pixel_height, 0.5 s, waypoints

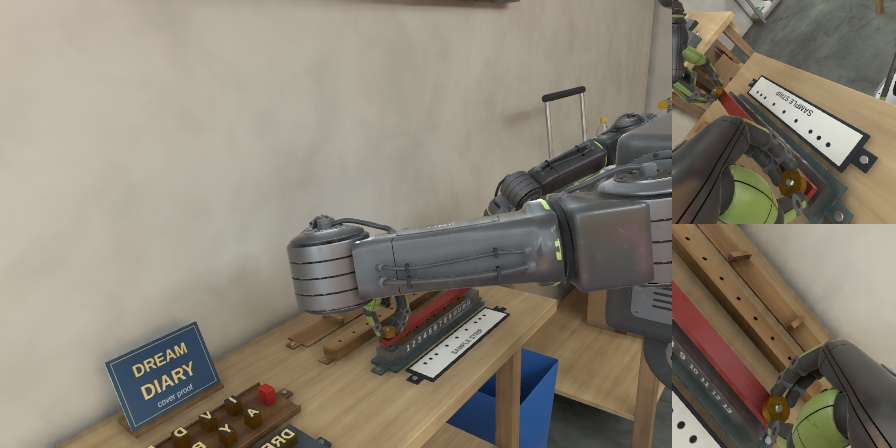R 258 465 1057, -1 100 1, -90 -1 43, 17, tips 12 30 124, 23 63 125, 6 62 124, -11 43 56, -22 42 51. L 56 465 845, 0 100 1, -89 0 -46, 16, tips 19 -31 124, 24 -65 125, 5 -59 124, -10 -43 56, -22 -42 51. Base. Camera 538, -2 29 96, 100 8 0

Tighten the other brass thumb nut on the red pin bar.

R467274075500520500484t517537482i498483493m499486493r500500500l501499500 L387327074499501500487t499497499i500501500m501500500r500500500l500500500 B499500500
